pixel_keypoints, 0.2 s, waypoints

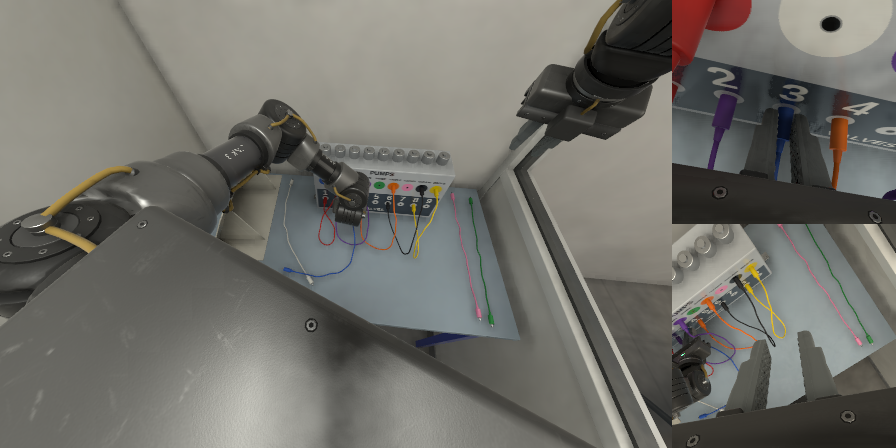R 330 -136 384, 16 24 96, 88 41 -25, 25. L 53 -80 847, 7 -23 97, 99 9 -5, 12. Base. Head 28 58. Camera 1609, 0 -53 -85

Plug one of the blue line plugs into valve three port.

R752294519674372513702385513 L512471508515465507511463506 B500500500 E500499
